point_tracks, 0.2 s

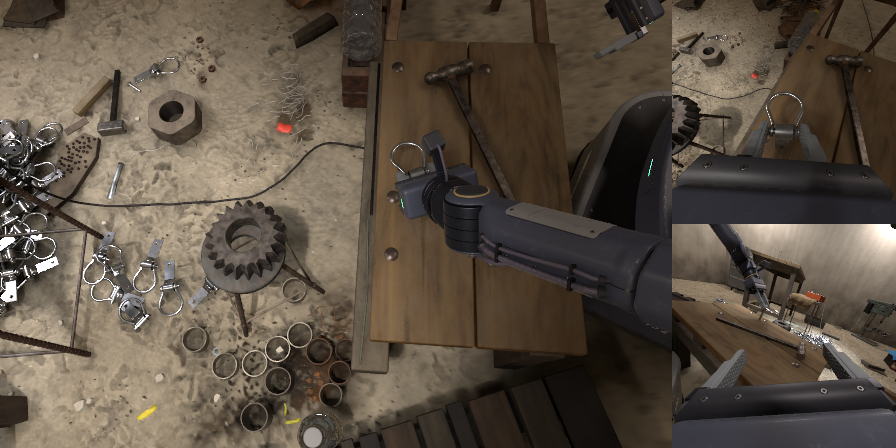R 447 -359 854, -87 49 -6, -49 -87 -5, 110. L 135 -82 797, -15 -34 93, 96 -28 5, 44. Camera 1142, -6 -36 -93
0: (642.0, -9.9, 0.861)
1: (602.8, 53.9, 0.858)
2: (569.0, -11.2, 0.851)
10: (441.7, 194.7, 0.686)
11: (434.5, 168.5, 0.799)
12: (397.8, 179.1, 0.796)

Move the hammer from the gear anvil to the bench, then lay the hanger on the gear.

0: (641.9, -9.9, 0.861)
1: (602.7, 54.0, 0.858)
2: (568.9, -11.2, 0.851)
10: (445.1, 195.4, 0.669)
11: (434.8, 169.1, 0.781)
12: (402.7, 178.3, 0.779)
